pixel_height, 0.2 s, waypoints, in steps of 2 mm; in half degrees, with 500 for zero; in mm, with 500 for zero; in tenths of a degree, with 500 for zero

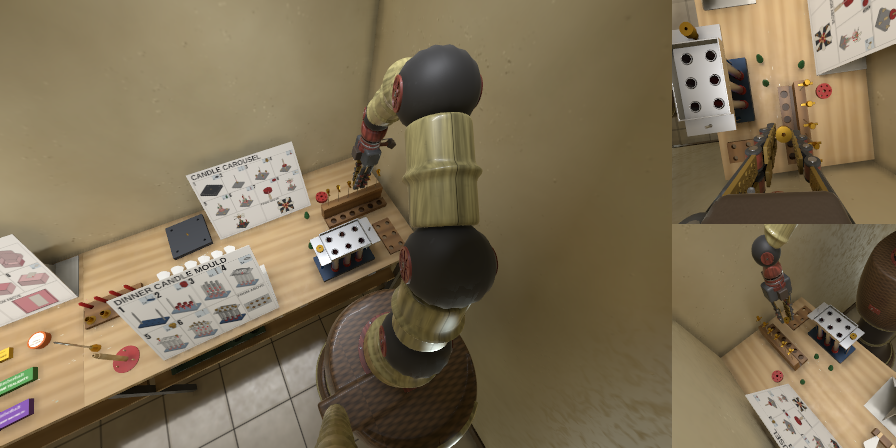R 81 781 633, -14 99 -3, -34 -2 94, 24. Base. Camera 1850, 0 87 50, 100 0 0

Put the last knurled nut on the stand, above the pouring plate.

R368207535499428499491
